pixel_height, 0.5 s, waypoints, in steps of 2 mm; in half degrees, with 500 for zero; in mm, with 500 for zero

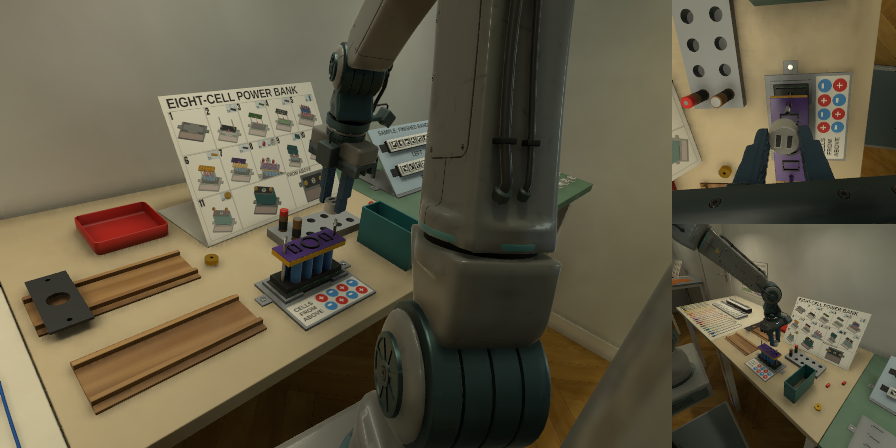R 33 323 674, -5 100 7, 71 8 -70, 27. Camera 1282, 6 48 88, 99 -12 0

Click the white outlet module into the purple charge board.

R312226459502486504473
